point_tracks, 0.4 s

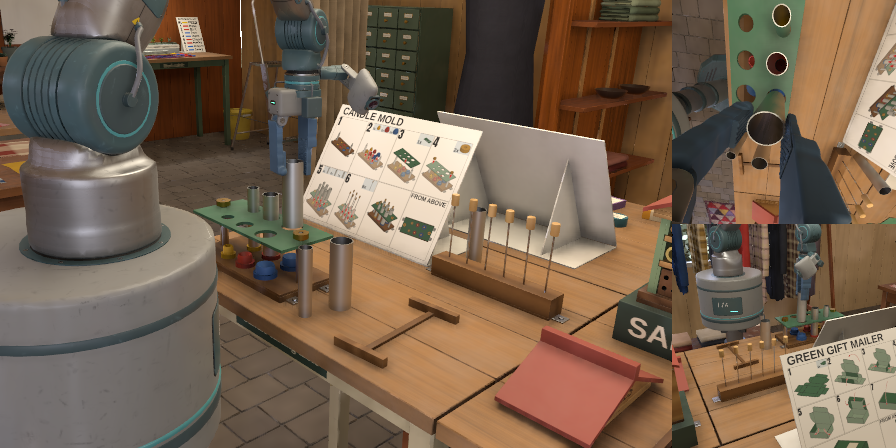R -64 -105 1225, -2 96 29, 83 -15 53, 39. Base. Camera 522, 3 -94 -33
0: (301.0, 102.5, 1.190)
1: (287.2, 168.6, 1.209)
2: (314.2, 165.4, 1.240)
base: (0.000, 0.000, 0.000)

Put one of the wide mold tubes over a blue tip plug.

0: (300.7, 105.7, 1.192)
1: (296.1, 170.6, 1.221)
2: (305.3, 169.6, 1.231)
